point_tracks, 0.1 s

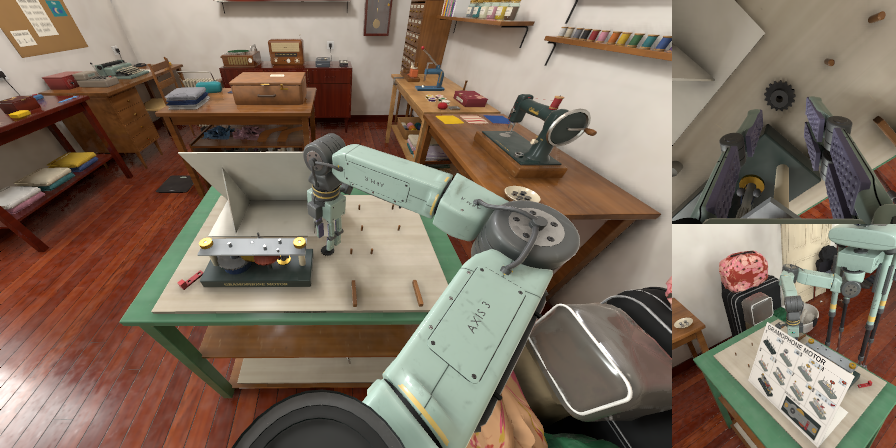R -25 35 667, -1 72 69, 70 50 -51, 41. Camera 1316, 0 -74 -67
0: (325.3, 201.4, 0.585)
1: (318.5, 229.9, 0.683)
2: (333.7, 241.5, 0.652)

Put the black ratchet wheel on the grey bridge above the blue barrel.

0: (325.6, 207.0, 0.608)
1: (318.2, 235.1, 0.703)
2: (334.9, 244.9, 0.675)
